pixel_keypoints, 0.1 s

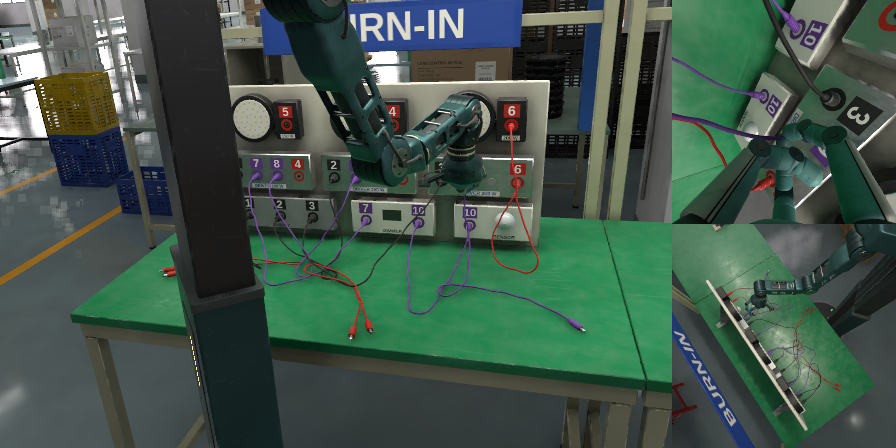R 307 -81 1428, 24 39 89, 17 -92 36, 13, tips 0 30 106, 6 4 146, -6 3 146. Base. Camera 676, -7 -92 -39

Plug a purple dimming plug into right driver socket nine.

R625409512627455511628431513t500500500i481489485m519489485 B500500500
